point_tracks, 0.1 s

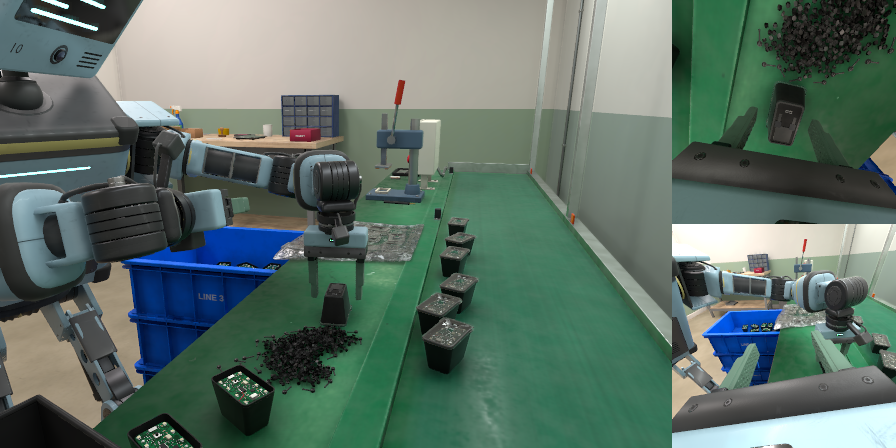R -176 -22 659, 18 -10 98, 97 -13 -19, 74. L 1 125 843, 1 97 26, -99 -3 14, 72. Camera 390, 0 -97 -26
0: (171.0, 214.7, 0.541)
1: (185.4, 212.4, 0.667)
2: (244.7, 203.5, 0.650)
10: (335.2, 228.3, 0.812)
11: (311.6, 288.9, 0.849)
12: (360.3, 291.3, 0.836)

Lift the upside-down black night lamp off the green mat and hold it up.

0: (170.9, 214.7, 0.541)
1: (185.3, 212.4, 0.667)
2: (244.7, 203.4, 0.650)
10: (335.1, 234.2, 0.814)
11: (311.6, 294.5, 0.851)
12: (360.2, 297.0, 0.838)
